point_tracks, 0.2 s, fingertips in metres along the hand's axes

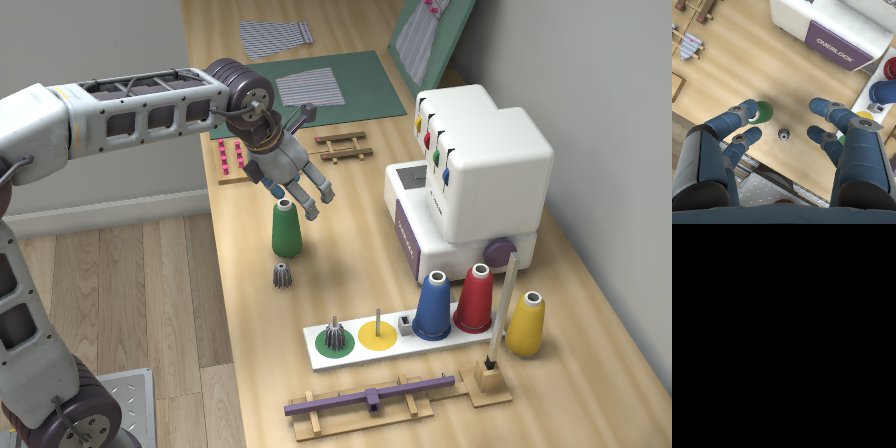R -55 -48 1226, 30 50 81, 70 46 -54, 56, tips 18 -36 147, 18 36 147, -18 36 147, -18 -36 147. Camera 944, -1 -75 -66
0: (272.4, 149.5, 1.128)
1: (284.4, 182.5, 1.247)
2: (316.8, 203.8, 1.205)
3 thumb: (0.018, -0.036, 0.147)
4 index: (0.018, 0.036, 0.147)
5 middle: (-0.018, 0.036, 0.147)
6 ring: (-0.018, -0.036, 0.147)

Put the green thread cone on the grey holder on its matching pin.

0: (265.6, 139.1, 1.165)
1: (275.0, 171.2, 1.284)
2: (308.6, 190.1, 1.247)
5 middle: (-0.018, 0.037, 0.147)
6 ring: (-0.018, -0.037, 0.146)
